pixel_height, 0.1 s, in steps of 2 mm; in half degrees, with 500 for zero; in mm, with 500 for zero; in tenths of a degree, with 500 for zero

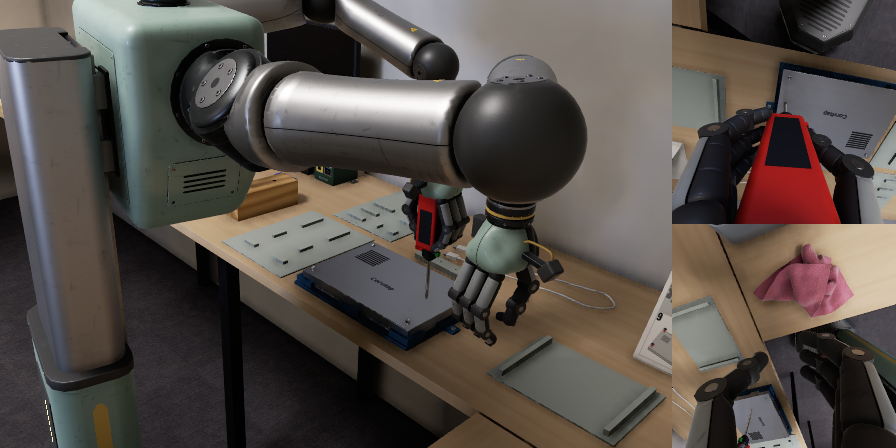R 223 501 785, 0 100 -1, -87 0 -50, 36, tips 0 -28 145, 23 26 146, 0 26 147, -23 26 147. L 187 550 1137, 2 100 -1, -74 2 67, 35, tips 0 28 145, 23 -23 146, 0 -25 145, -23 -21 146. Base. Camera 1532, 1 42 91, 100 -2 0

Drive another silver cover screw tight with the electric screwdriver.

R494319516500500500499t500500500i500500500m500500500r500500500 L417244488500500501485t500463483i500521493m500526488r500519492 B500500500
